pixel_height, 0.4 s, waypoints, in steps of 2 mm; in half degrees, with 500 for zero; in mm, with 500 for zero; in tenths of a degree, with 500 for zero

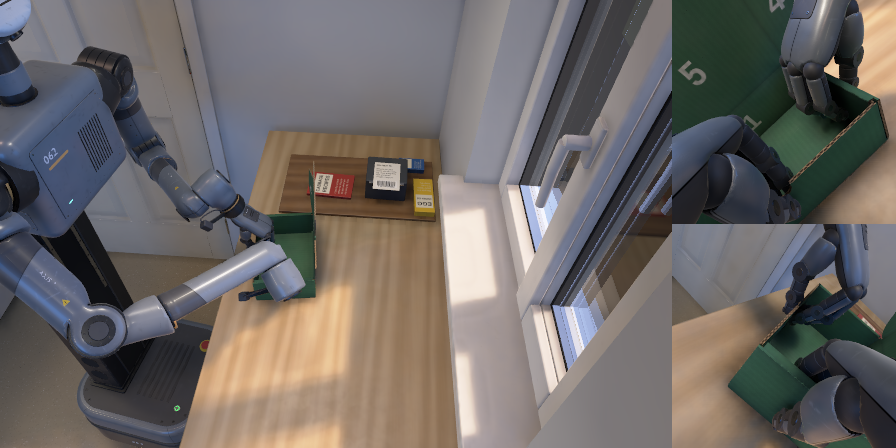R -140 1043 709, -1 100 -1, -14 1 99, 5, tips 16 49 122, 26 71 124, 6 70 124, -14 68 121. L -205 1018 833, -9 100 -1, -99 -9 9, 0, tips 17 -38 124, 24 -53 125, 6 -51 123, -13 -48 121. Base. Camera 1896, 0 74 67, 100 0 0

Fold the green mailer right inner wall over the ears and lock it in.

R278294426500500500495t503507497i500496499m500498499r500499499 L256250437500500501500t500501500i500499500m500499500r500499500 B500500500
